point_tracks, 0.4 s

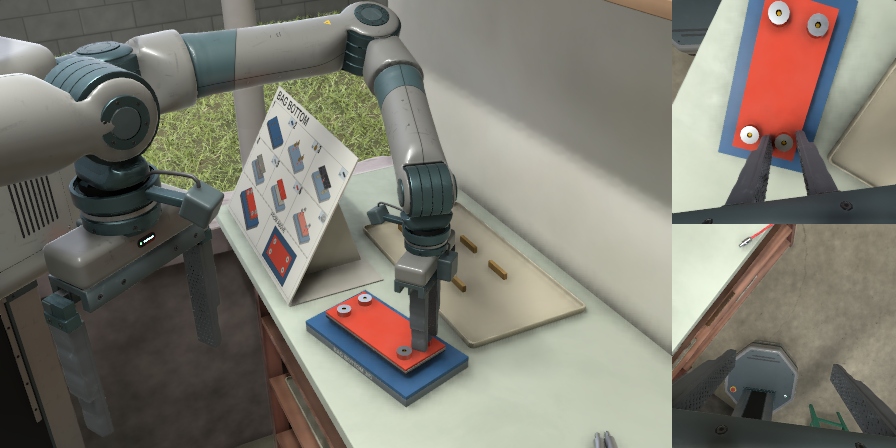R -166 138 693, 5 87 50, -56 44 -70, 128. L 140 175 1184, 5 86 50, 47 -46 75, 33. Camera 809, -5 -86 -50
0: (132.2, 263.3, 0.633)
1: (210.7, 329.1, 0.745)
2: (93.1, 421.7, 0.641)
10: (424.7, 270.8, 1.124)
11: (429.9, 324.6, 1.203)
12: (417.4, 343.7, 1.164)

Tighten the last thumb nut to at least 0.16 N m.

0: (132.3, 263.7, 0.633)
1: (210.7, 329.4, 0.745)
2: (93.1, 422.1, 0.641)
10: (424.8, 264.5, 1.119)
11: (429.9, 319.2, 1.198)
12: (417.7, 337.5, 1.160)
